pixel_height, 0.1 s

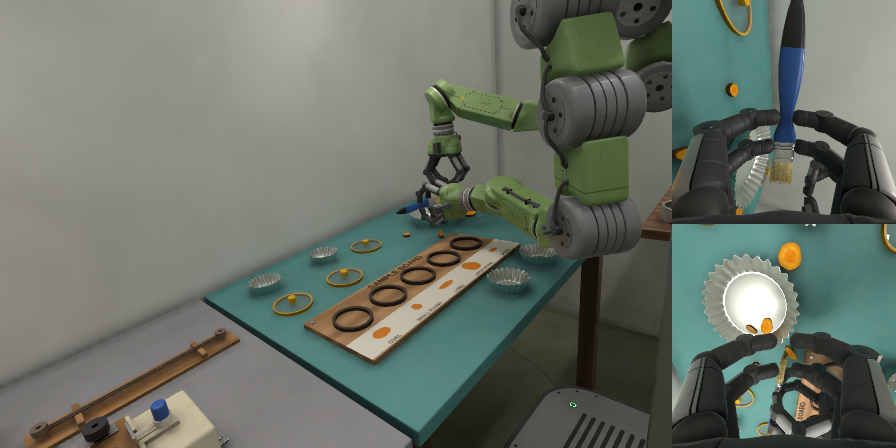R 291 284 1122, 0 100 0, 74 0 -67, 12, tips 18 -14 131, 18 14 131, -18 14 131, -18 -14 131. L 202 314 1059, -59 20 78, -12 -98 16, 10, tips 18 15 130, 18 -11 130, -18 -18 130, -18 19 130. Base. Camera 413, -5 30 95, 99 15 0

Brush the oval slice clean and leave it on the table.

R446184129500500500499t500500500i500500500m500500499r500500500 L422205096499500498490t500495497i497510494m497508497r497490495 B500500500
